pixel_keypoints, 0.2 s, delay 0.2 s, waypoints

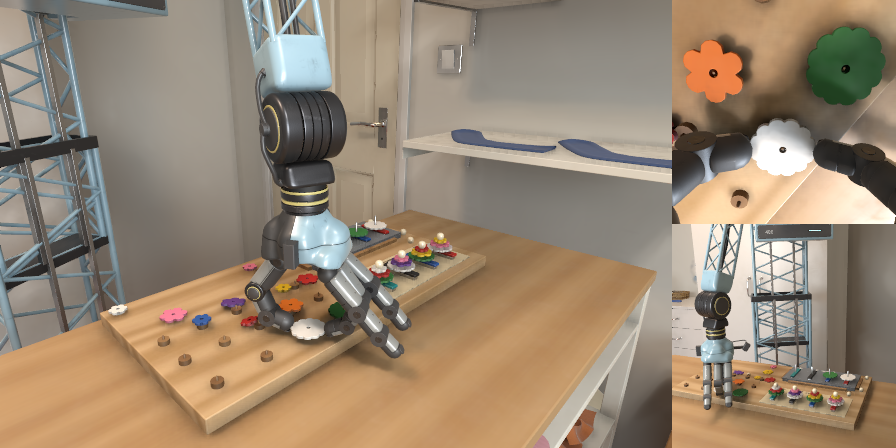R -37 146 623, 1 95 33, 97 7 -24, 44, tips 0 -35 159, 30 125 157, 0 32 160, -30 122 160. Camera 373, -1 -95 -32

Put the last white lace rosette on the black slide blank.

R471522496457640493489647500t500502499i500488510m500495498r500491507
